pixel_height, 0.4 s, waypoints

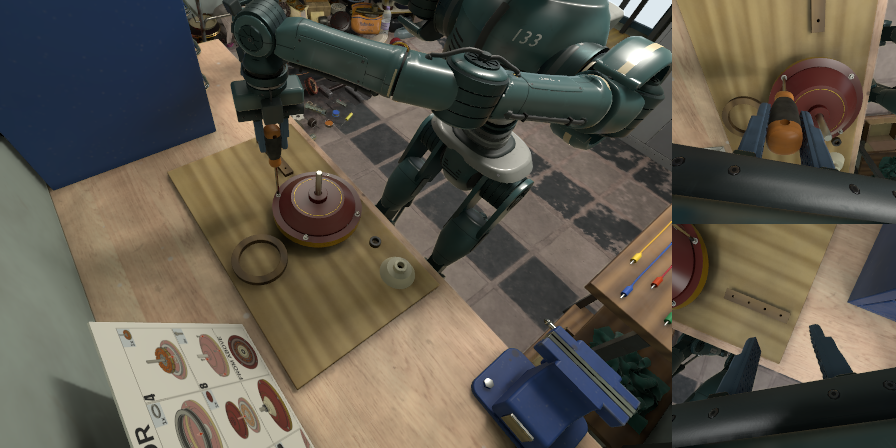R -144 474 738, -12 94 -33, -94 0 34, 54. L -83 461 499, 1 100 -2, 96 -1 29, 30. Base. Camera 667, 6 82 57, 100 -8 0

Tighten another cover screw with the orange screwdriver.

R256073193 L272143205501601500489 B500500500
